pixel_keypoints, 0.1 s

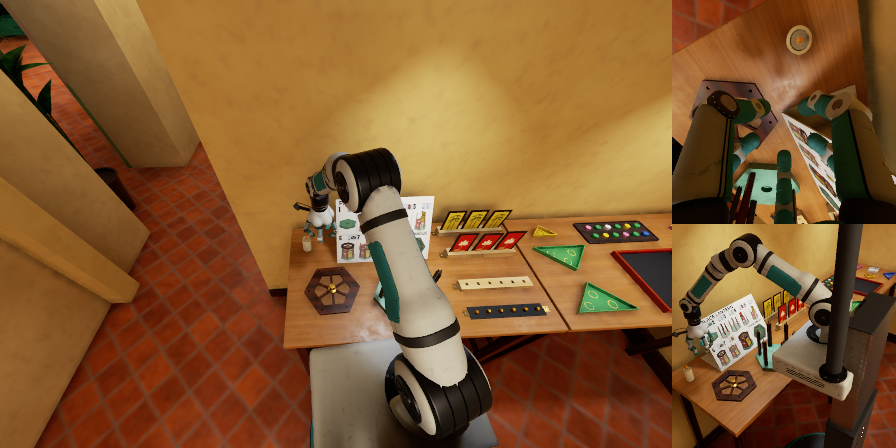R -59 35 1022, 0 65 76, 96 -21 18, 57, tips 0 -37 147, 35 -12 147, 21 29 146, -21 30 147, -35 -12 147. Base. Camera 1816, 0 -64 -76

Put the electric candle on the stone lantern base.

R474482539467513536487507537t500500500i500500500m500500500r500500500l500500500 B500500500
